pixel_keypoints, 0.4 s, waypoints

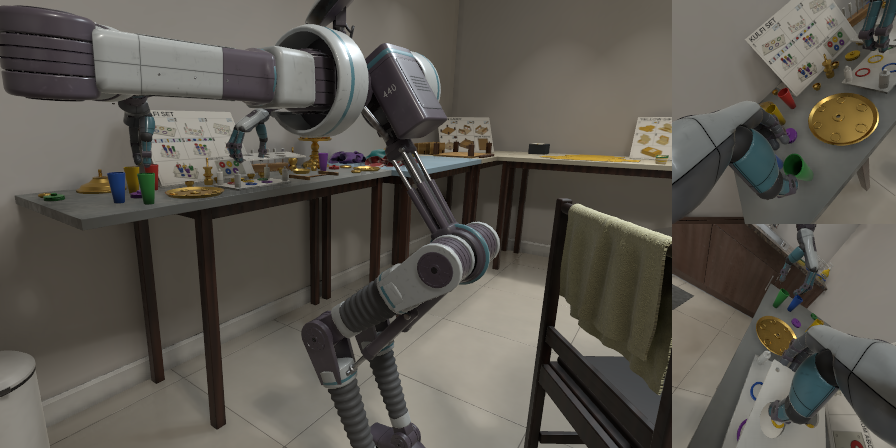R -302 -236 1459, -6 95 29, -77 14 -62, 62, tips 22 16 153, 34 98 155, 9 99 154. L -525 -178 1144, -1 97 23, 54 20 -82, 57, tips 21 -19 153, 34 -97 154, 9 -97 154. Base. Camera 1047, 0 -97 -24

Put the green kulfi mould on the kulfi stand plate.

R401352470410404470394407469t502530495i499484498m499484496 L304334500311403497307400503t500501500i500500500m500500500 B500500500
